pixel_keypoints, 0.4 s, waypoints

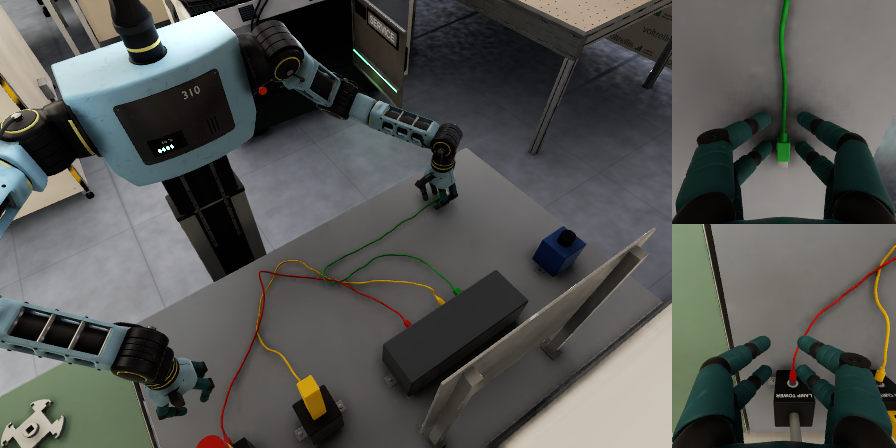R -287 336 822, 6 61 79, 84 -46 29, 27, tips 18 -22 131, 19 22 131, -19 22 131, -19 -22 131. L 295 -76 1238, 7 61 79, -60 -61 52, 27, tips 19 21 131, 19 -22 131, -19 -21 131, -19 21 131. Base. Camera 966, -6 -61 -79

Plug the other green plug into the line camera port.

R330724500341765499366742501t500499500i500500500m500500500r500500500 L603418502593456499602466504t500492500i500506500m500508500r500493500 B500500500
